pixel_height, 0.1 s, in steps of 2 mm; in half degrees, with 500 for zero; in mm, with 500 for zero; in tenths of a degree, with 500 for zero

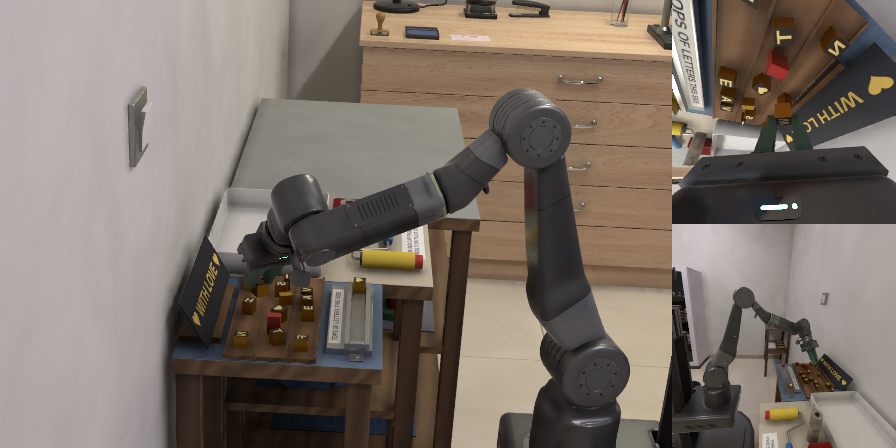R -93 823 1695, -29 82 50, -87 0 -50, 21. Base. Camera 1711, 2 39 92, 100 -4 0

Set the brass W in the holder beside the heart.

R274274444500460500492 B500500500
